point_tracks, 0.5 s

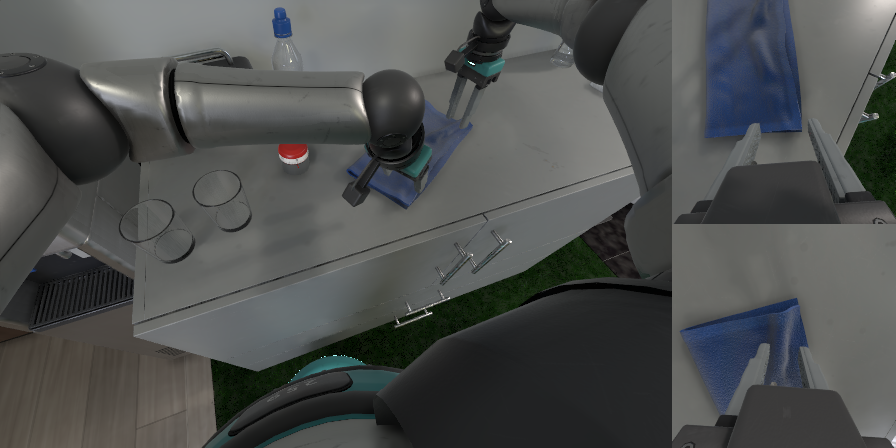R 281 -246 619, 6 53 85, 49 72 -48, 32. L 121 -82 477, 31 13 94, 78 53 -33, 53. Camera 1299, 0 -53 -84
0: (477.2, 63.0, 0.517)
1: (448.8, 110.8, 0.631)
2: (465.0, 122.8, 0.606)
10: (396.6, 151.2, 0.364)
11: (420.9, 186.9, 0.465)
12: (385.3, 167.2, 0.489)

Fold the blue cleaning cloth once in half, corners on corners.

0: (463.9, 79.9, 0.542)
1: (445.4, 119.2, 0.659)
2: (460.5, 131.2, 0.634)
10: (396.8, 151.3, 0.364)
11: (421.0, 187.0, 0.465)
12: (385.4, 167.3, 0.489)
